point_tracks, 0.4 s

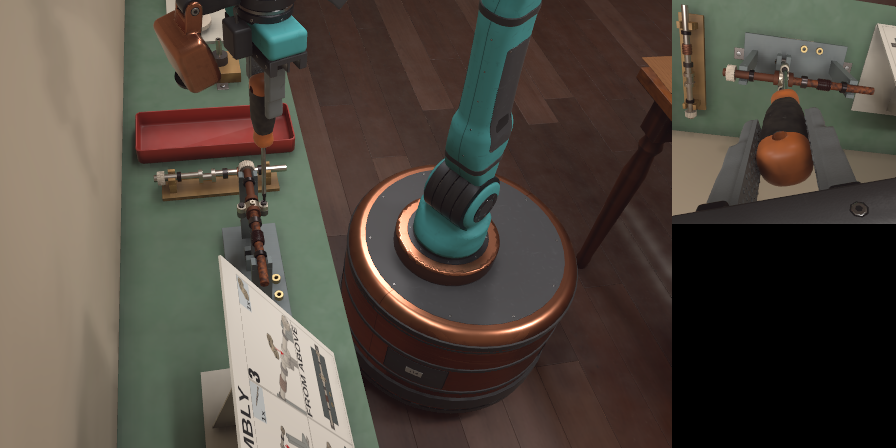R -87 -155 793, -8 65 75, 53 67 -53, 31. Camera 1684, 8 -65 -75
0: (263.7, 8.8, 0.702)
1: (254.7, 85.5, 0.806)
2: (274.5, 109.0, 0.779)

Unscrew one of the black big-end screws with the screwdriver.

0: (264.0, 10.3, 0.700)
1: (268.6, 94.2, 0.796)
2: (260.4, 103.1, 0.784)
